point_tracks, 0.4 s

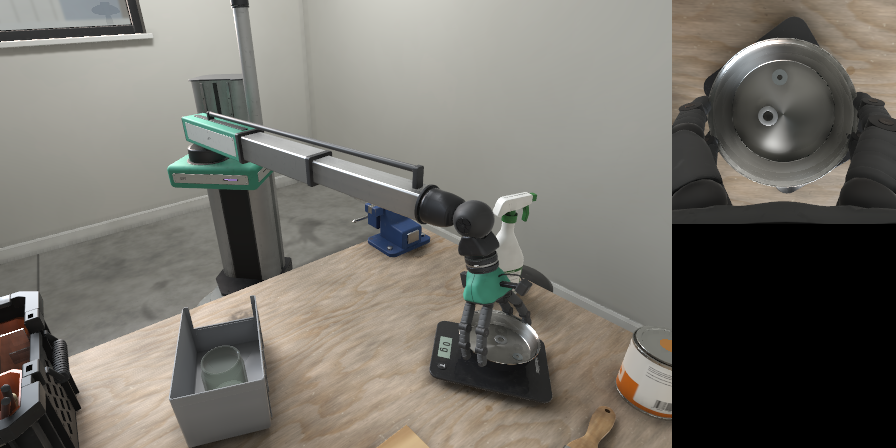R 318 225 793, 25 95 19, -78 32 -54, 126, tips 19 -80 143, 18 77 145, -18 73 144, -18 -78 143. Camera 642, -5 -89 -46
0: (484.8, 281.1, 0.770)
1: (515.7, 320.4, 0.832)
2: (473.8, 355.1, 0.754)
3: (0.019, -0.080, 0.143)
4: (0.018, 0.077, 0.145)
5: (-0.018, 0.073, 0.144)
6: (-0.018, -0.078, 0.143)

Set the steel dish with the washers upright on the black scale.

0: (483.8, 284.8, 0.775)
1: (514.6, 323.6, 0.837)
2: (473.0, 358.4, 0.759)
3: (0.017, -0.056, 0.150)
4: (0.020, 0.035, 0.152)
5: (-0.016, 0.042, 0.151)
6: (-0.016, -0.049, 0.151)
